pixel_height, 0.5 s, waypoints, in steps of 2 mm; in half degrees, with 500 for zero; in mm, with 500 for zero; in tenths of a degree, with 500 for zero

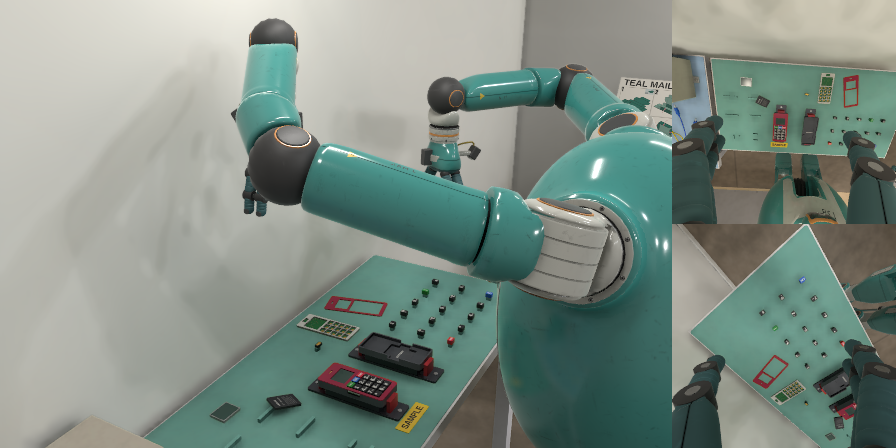R 198 551 1369, -3 100 -5, 41 -3 -91, 126, tips 0 -75 146, 12 74 147, -12 74 147. L -97 402 1099, 0 100 0, 50 0 86, 126, tips 0 75 145, 12 -74 147, -12 -74 147. Base. Camera 1555, -1 39 92, 100 2 0

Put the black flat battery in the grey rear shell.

R435216498504486498500 L281189577 B499500500
